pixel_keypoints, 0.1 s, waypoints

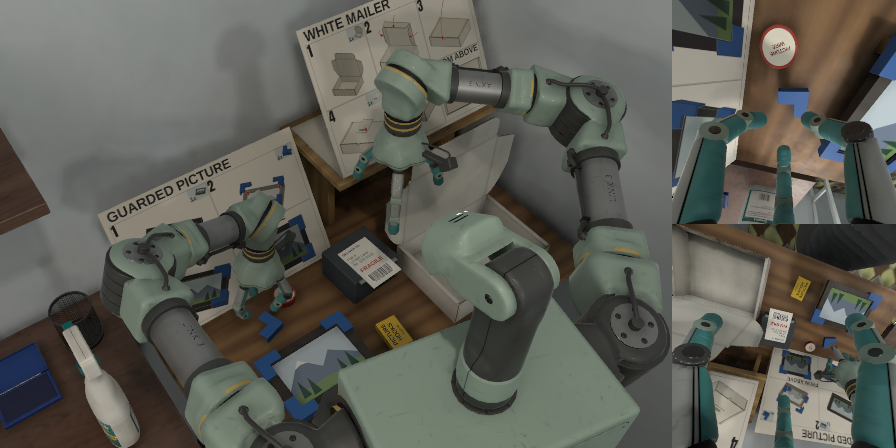R 106 -56 1202, 0 67 74, -92 30 -26, 142, tips 0 -82 147, 71 41 147, -71 41 147. L -152 154 1352, -8 70 71, 99 15 -3, 45, tips 0 31 147, 27 -15 146, -27 -16 147. Base. Camera 2056, 0 -67 -75

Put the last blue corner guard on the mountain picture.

R554351521590411519508448520 L429564500445637490422605514t500500500i500500500m500500500 B501500500
